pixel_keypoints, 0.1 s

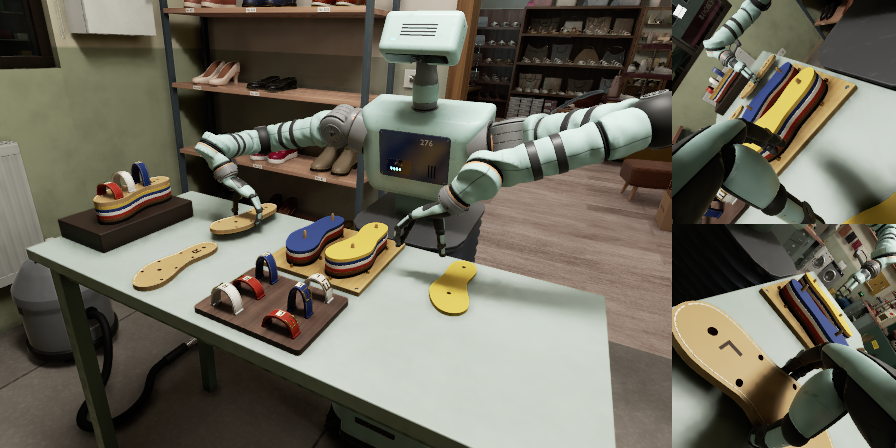R -243 -18 1135, -4 93 36, 88 21 -43, 63, tips 13 3 104, 18 77 105, 3 80 105. L 181 48 889, -7 93 36, 87 23 -44, 81, tips 12 7 104, 18 -86 105, 4 -86 105. Base. Camera 473, 3 -92 -40

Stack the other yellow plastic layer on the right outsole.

R416410477408472476427480481t501521499i500486500m500490500 L614468492626556493583539491t500500500i500500500 B500500500
